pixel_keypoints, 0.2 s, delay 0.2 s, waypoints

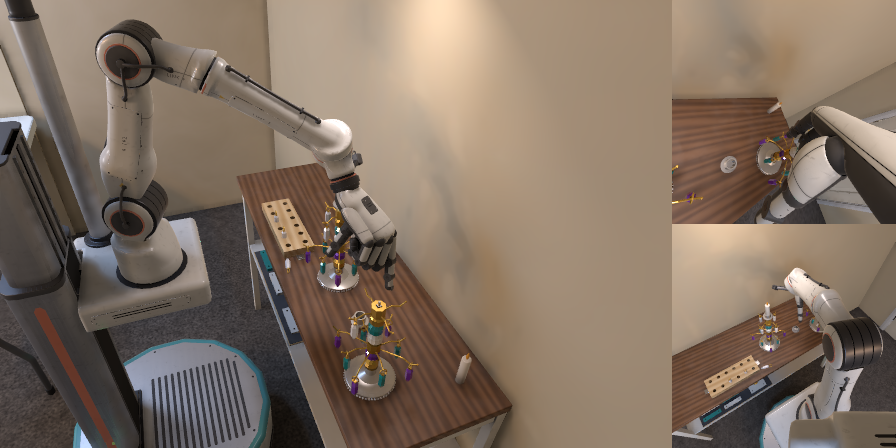R 56 99 1044, -22 84 49, 82 43 -37, 98, tips 21 -15 175, 22 147 177, 9 62 105, -13 55 91, -30 55 83. Base. Camera 945, 3 -80 -60

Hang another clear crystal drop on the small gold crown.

R533495503502546500539576506t500512501i500488501m500500500r499502503l500501502 B500500500
